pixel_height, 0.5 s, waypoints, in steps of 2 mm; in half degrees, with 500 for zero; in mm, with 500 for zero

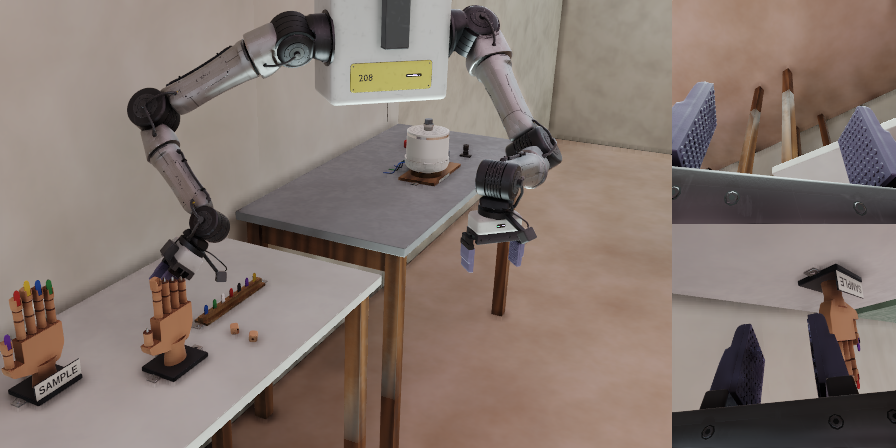R -392 796 1580, -63 71 -30, 43 0 -90, 36. L 317 668 1436, 0 100 0, -96 0 -27, 94. Camera 1719, 0 38 93, 100 0 0

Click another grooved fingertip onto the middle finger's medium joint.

R164323409497489506500 L491259526500500500500
